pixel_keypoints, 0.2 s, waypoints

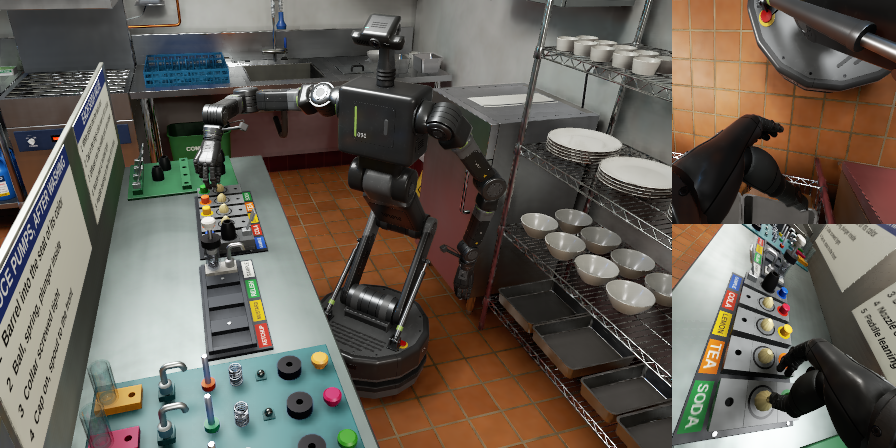R -402 -138 1670, -1 86 51, -16 51 -85, 32, tips 15 23 125, 24 69 125, 6 70 126, -10 40 65, -21 40 59. L 541 249 2142, 36 28 89, 36 -92 15, 96, tips 15 12 123, 21 -106 124, 4 -106 125, -13 -107 122, -28 -104 102. Base. Camera 1705, 2 -87 -50

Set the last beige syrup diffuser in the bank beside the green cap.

R375382491382427494375438488t500500499i500500500m500500500r500500499l499500500 L621578500629566500621604500 B500500500
